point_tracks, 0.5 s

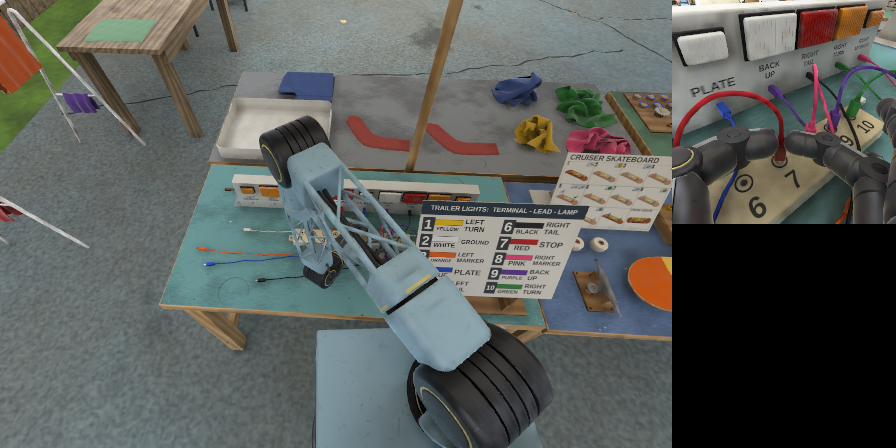R 125 27 1171, 63 -44 64, 75 56 -35, 4, tips 0 -17 158, 30 94 177, 0 10 161, -30 95 176. Base. Head -2 57. Camera 1910, 0 -55 -83
0: (349.5, 246.2, 1.094)
1: (366.3, 228.4, 1.175)
2: (371.5, 232.1, 1.166)
3: (0.000, -0.017, 0.158)
4: (0.030, 0.094, 0.177)
5: (0.000, 0.010, 0.161)
6: (-0.030, 0.095, 0.176)
base: (0.000, 0.000, 0.000)
head: (-0.027, 0.988)

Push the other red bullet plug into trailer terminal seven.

0: (349.5, 247.0, 1.098)
1: (366.8, 229.5, 1.179)
2: (371.0, 232.5, 1.172)
3: (0.000, -0.007, 0.153)
4: (0.030, 0.095, 0.176)
5: (0.000, -0.006, 0.151)
head: (-0.029, 0.987)
